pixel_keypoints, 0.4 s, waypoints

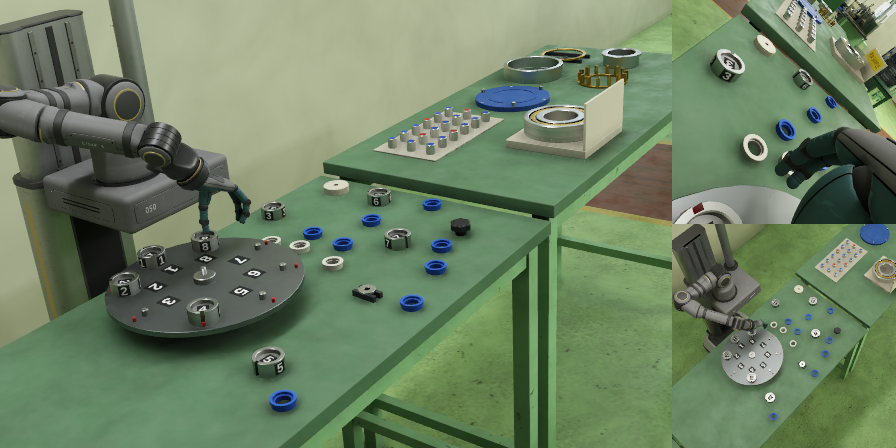R -213 -4 1740, 9 91 41, 82 -30 49, 61, tips 12 0 105, 20 74 106, 4 74 105. Base. Camera 783, -9 -91 -41

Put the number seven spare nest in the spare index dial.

R471391507455483515500473498t500498500i500505500m501506500 B500500500
